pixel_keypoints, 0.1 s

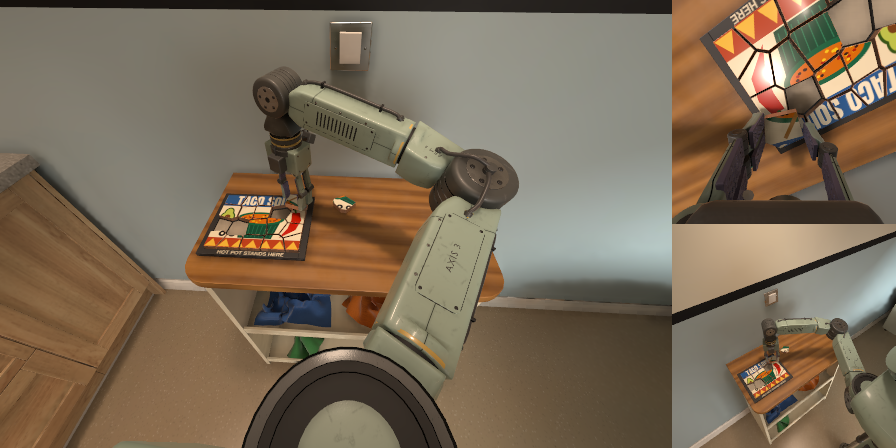R -102 -71 632, 0 67 74, -83 -41 37, 49. Base. Camera 1341, 0 -66 -75

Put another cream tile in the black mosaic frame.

R435401492454468500433458486
